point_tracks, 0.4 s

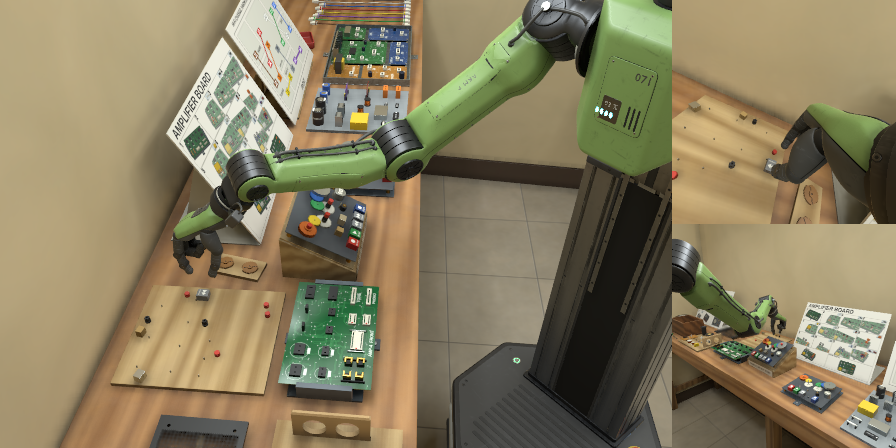R -246 82 1175, 0 85 53, -98 -11 18, 17, tips 15 25 125, 15 69 125, 6 44 74, -10 41 66. Base. Camera 894, -2 -77 -64
0: (191.5, 211.4, 1.112)
1: (208.8, 269.4, 1.172)
2: (189.8, 266.9, 1.179)
3: (0.015, 0.025, 0.125)
4: (0.015, 0.069, 0.125)
5: (0.006, 0.044, 0.074)
6: (-0.010, 0.041, 0.066)
base: (0.000, 0.000, 0.000)

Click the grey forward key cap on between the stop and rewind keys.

0: (195.0, 214.2, 1.133)
1: (210.3, 272.4, 1.190)
2: (191.8, 269.3, 1.197)
4: (0.015, 0.068, 0.125)
5: (0.006, 0.044, 0.073)
6: (-0.010, 0.041, 0.065)
